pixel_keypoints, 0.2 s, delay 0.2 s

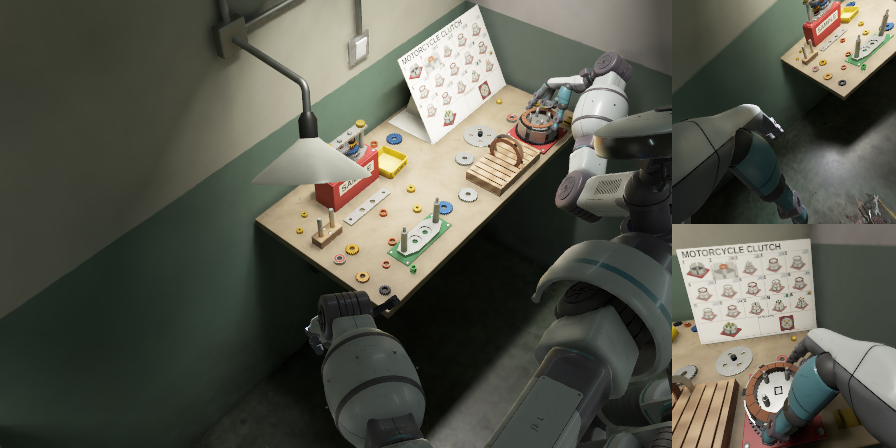R 657 -345 2122, -41 80 43, -40 -59 71, 77, tips 21 -8 153, 21 124 154, 9 55 85. L 15 282 1370, 21 80 56, 56 38 -74, 119, tips 22 14 152, 30 -130 154, 6 -130 154. Base. Camera 1428, -6 -68 -73

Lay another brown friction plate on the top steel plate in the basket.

R725287500715349498694325501t500499500i500501500m500500501 B500500500
